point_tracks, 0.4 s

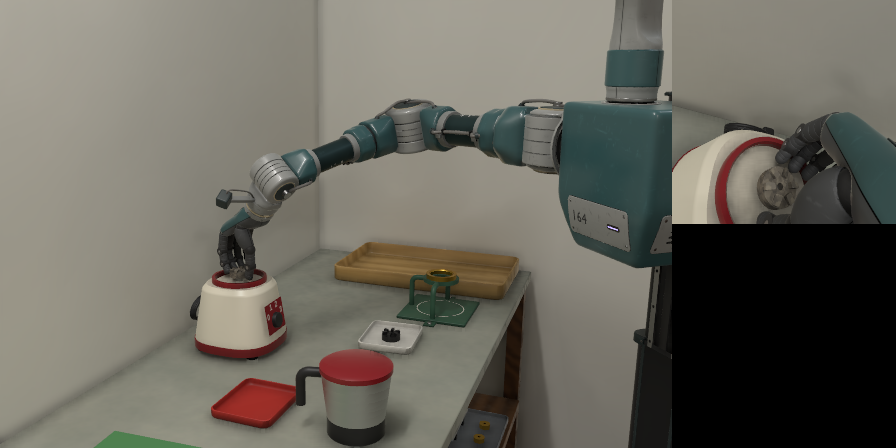R -194 91 1428, 2 97 24, -69 -16 71, 47, tips 15 16 125, 22 78 126, 4 77 126, -13 76 122, -28 78 109. Base. Camera 579, 0 -97 -23
0: (235.0, 210.1, 1.400)
1: (248.2, 272.2, 1.405)
2: (228.2, 265.4, 1.452)
3: (0.015, 0.016, 0.125)
4: (0.022, 0.078, 0.126)
5: (0.004, 0.077, 0.126)
6: (-0.013, 0.076, 0.122)
7: (-0.028, 0.078, 0.109)
base: (0.000, 0.000, 0.000)

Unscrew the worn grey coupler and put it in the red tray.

0: (235.1, 210.4, 1.400)
1: (234.8, 274.4, 1.395)
2: (241.2, 263.9, 1.462)
3: (0.015, 0.014, 0.125)
4: (0.022, 0.079, 0.126)
5: (0.004, 0.078, 0.126)
6: (-0.013, 0.079, 0.122)
7: (-0.028, 0.080, 0.109)
